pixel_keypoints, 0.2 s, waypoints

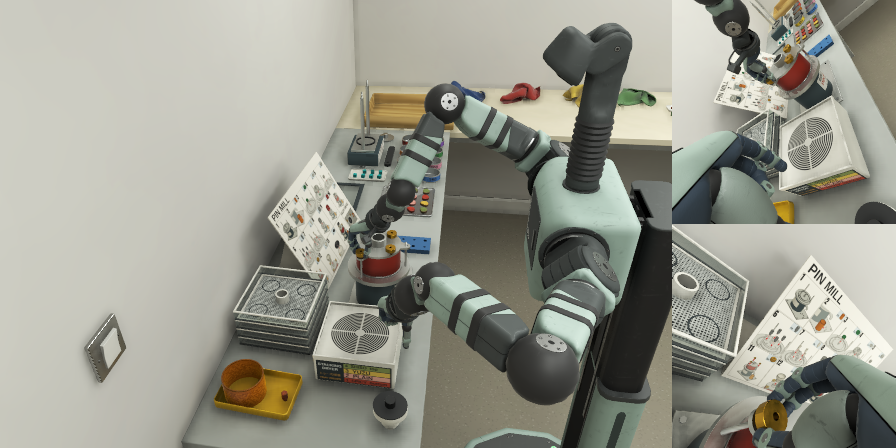R 67 74 1527, 6 83 56, -67 -38 64, 19, tips 13 23 104, 20 55 105, 4 54 105, -8 36 47. L 127 217 1160, 5 83 55, 31 51 -80, 41, tips 13 -2 104, 12 -76 106, 5 -37 63, -8 -34 56. Base. Camera 1118, -5 -83 -55

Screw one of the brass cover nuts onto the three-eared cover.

R522484500526543503521537498t503520493i498489497m500492497r500500500 L561588501566670503556644499t500500500i500501500m500500501r500500499 B500500500
